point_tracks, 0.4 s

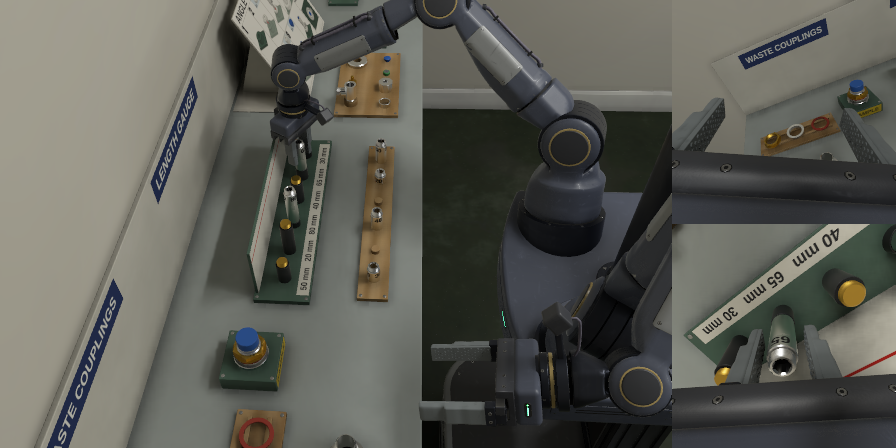R -79 -154 1442, 5 67 74, -58 62 -52, 37. L 121 189 800, -96 6 29, 24 -37 90, 110. Base. Camera 1047, -5 -67 -74
0: (293.3, 108.7, 1.353)
1: (306.7, 145.2, 1.457)
2: (290.7, 160.0, 1.427)
10: (538.4, 379.1, 0.765)
11: (440.4, 349.5, 0.858)
12: (428.6, 412.5, 0.741)
base: (0.000, 0.000, 0.000)

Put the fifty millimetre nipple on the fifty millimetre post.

0: (291.8, 99.8, 1.337)
1: (302.7, 136.4, 1.443)
2: (292.2, 153.1, 1.409)
10: (538.3, 379.2, 0.765)
11: (440.3, 349.5, 0.858)
12: (428.5, 412.5, 0.741)
